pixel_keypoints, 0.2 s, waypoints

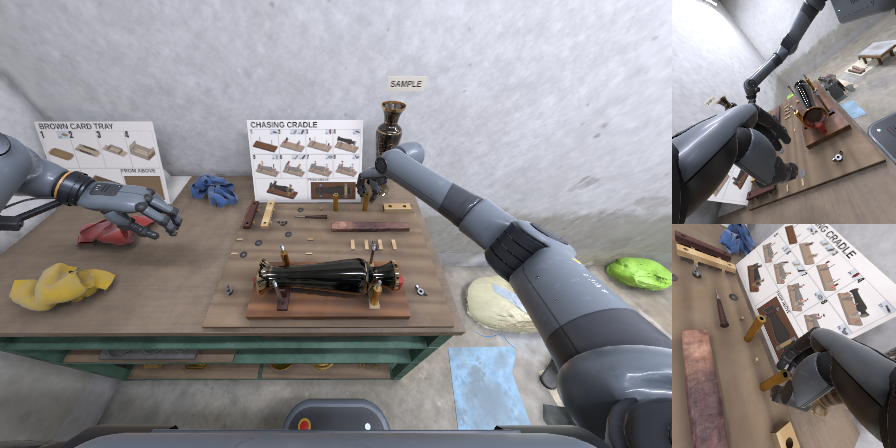R 112 -101 794, 0 68 73, -64 -56 52, 24, tips 17 26 123, 25 67 124, 6 66 125, -13 40 67. L -387 16 497, 25 63 73, -96 29 7, 30, tips 17 -24 124, 26 -71 125, 6 -70 124, -13 -40 66. Base. Head 0 47. Camera 601, 0 -68 -73

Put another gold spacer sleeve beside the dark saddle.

R534412500534460504527453497t500503500i500496500m500495500r500500500 L273450500315515500337503499t500500500i500501500m500500500r500500500 B500500500
